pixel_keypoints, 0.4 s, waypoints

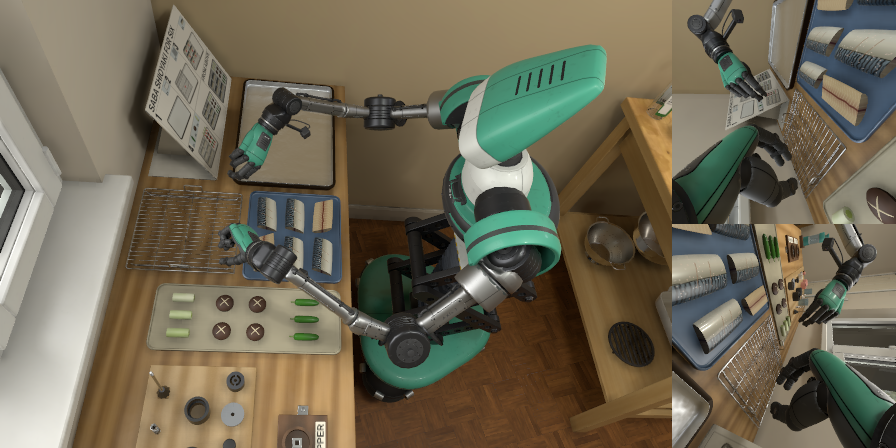R -265 -148 1319, -79 35 51, 2 84 -54, 24, tips 15 27 125, 23 66 125, 6 66 125, -10 40 66, -21 39 59. L -263 68 1187, -78 35 51, 3 85 -53, 24, tips 15 -27 125, 23 -66 125, 6 -66 125, -10 -40 66, -21 -39 59. Base. Camera 1191, 12 -53 -84

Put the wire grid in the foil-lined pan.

R394400523365416523362438520t500499499i500500500m500500500r500500500l500500500 L383528526349566523351538526t500501499i500500500m500500500r500500500l500499500
